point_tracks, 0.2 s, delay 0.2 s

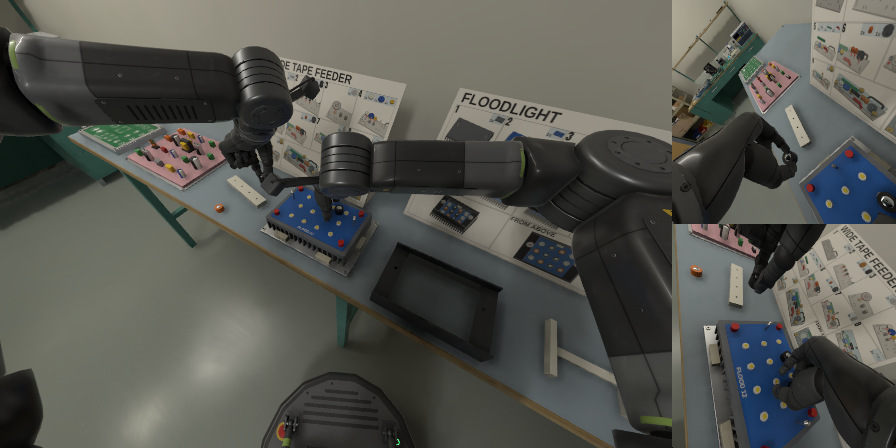R -25 -28 513, 1 64 77, -24 -75 62, 8, tips 15 31 124, 16 63 126, 7 44 74, -10 41 66, -21 39 59. L -163 -110 492, 0 64 77, 75 51 -42, 10, tips 16 -28 124, 16 -59 126, 6 -45 62, -10 -43 56, -22 -42 51. Base. Head 4 42. Camera 451, -1 -64 -77
0: (321.2, 167.3, 0.420)
1: (325.3, 215.0, 0.504)
2: (322.8, 206.4, 0.522)
3: (0.015, 0.031, 0.124)
4: (0.016, 0.063, 0.126)
5: (0.007, 0.044, 0.074)
6: (-0.010, 0.041, 0.066)
7: (-0.021, 0.039, 0.059)
10: (243.3, 118.5, 0.399)
11: (264.9, 175.8, 0.485)
12: (256.8, 170.2, 0.498)
13: (0.016, -0.028, 0.124)
14: (0.016, -0.059, 0.126)
15: (0.006, -0.045, 0.062)
16: (-0.010, -0.043, 0.056)
17: (-0.022, -0.042, 0.051)
base: (0.000, 0.000, 0.000)
head: (0.071, 0.732)

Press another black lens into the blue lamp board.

0: (320.9, 163.3, 0.413)
1: (325.6, 214.0, 0.494)
2: (322.2, 202.3, 0.517)
3: (0.015, 0.024, 0.124)
4: (0.015, 0.070, 0.125)
10: (243.4, 118.6, 0.399)
11: (263.6, 174.9, 0.487)
12: (258.1, 171.1, 0.496)
13: (0.016, -0.039, 0.121)
14: (0.017, -0.049, 0.123)
